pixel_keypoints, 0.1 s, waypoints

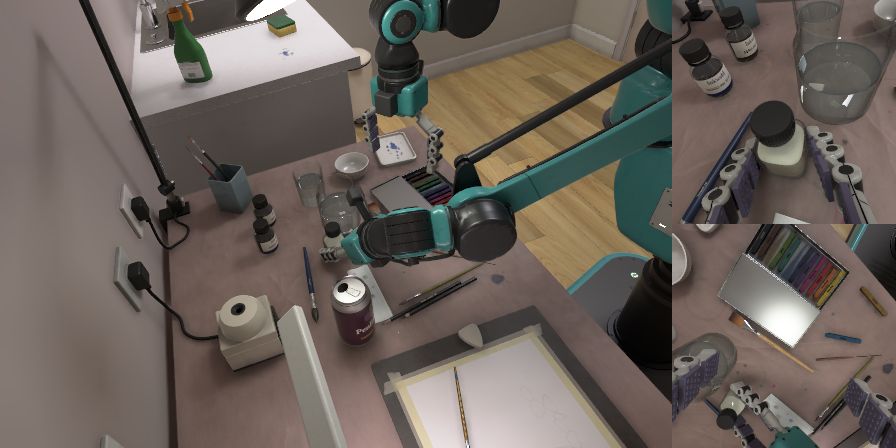R 123 -119 814, 14 72 68, 75 37 -55, 116. L 3 43 868, -40 12 91, 74 -54 40, 44. Camera 1408, -14 -71 -69

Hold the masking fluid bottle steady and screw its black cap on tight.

R563315500537387500598419501 L524526506511516509481550501
